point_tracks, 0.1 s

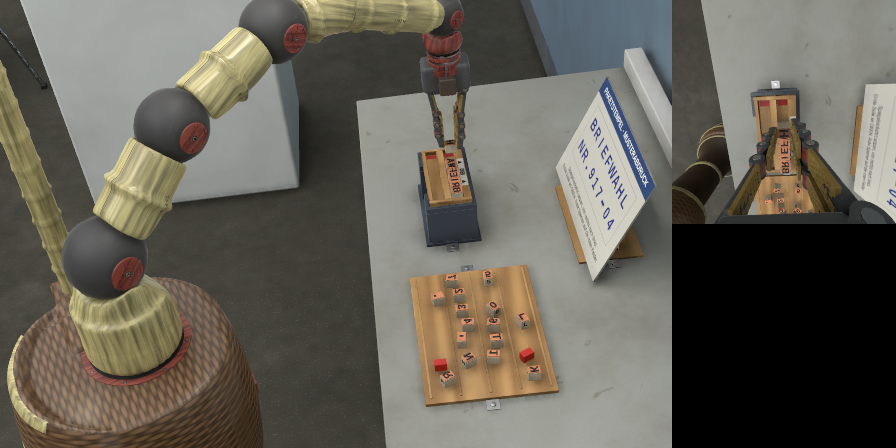R 230 -178 2056, 13 76 64, 99 -12 -6, 21. Camera 1385, -13 -75 -64
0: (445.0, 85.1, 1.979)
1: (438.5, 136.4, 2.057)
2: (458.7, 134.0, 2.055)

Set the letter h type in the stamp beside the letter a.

0: (443.5, 87.1, 1.995)
1: (439.1, 137.6, 2.073)
2: (455.5, 135.4, 2.071)
